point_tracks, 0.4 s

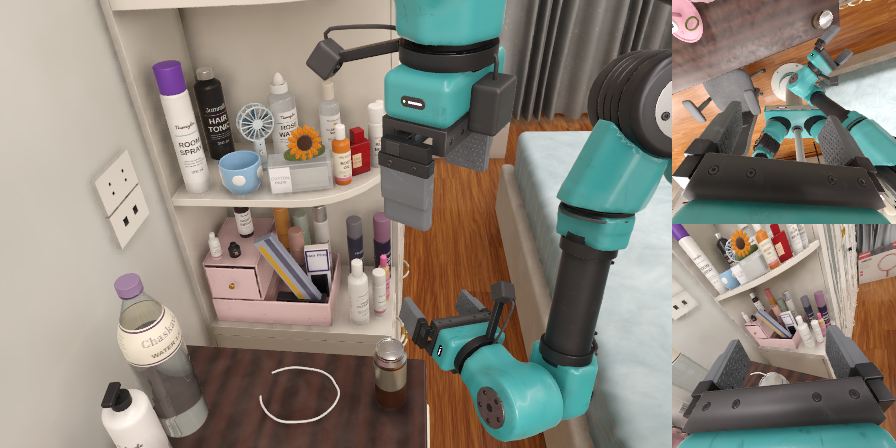R 157 130 777, -36 -50 79, 92 -5 39, 94. L 88 -37 422, 7 81 59, 61 -50 62, 94. Camera 1575, -7 -80 -59
0: (481.4, 361.5, 0.683)
1: (403.9, 310.8, 0.755)
2: (465.5, 302.0, 0.800)
10: (447.9, 32.4, 0.351)
11: (468.6, 150.7, 0.457)
12: (403.6, 211.7, 0.387)

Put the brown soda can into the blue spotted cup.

0: (497.1, 399.4, 0.696)
1: (404.4, 377.6, 0.746)
2: (451.1, 336.8, 0.807)
10: (447.7, 32.5, 0.351)
11: (468.5, 150.8, 0.457)
12: (403.5, 211.8, 0.387)
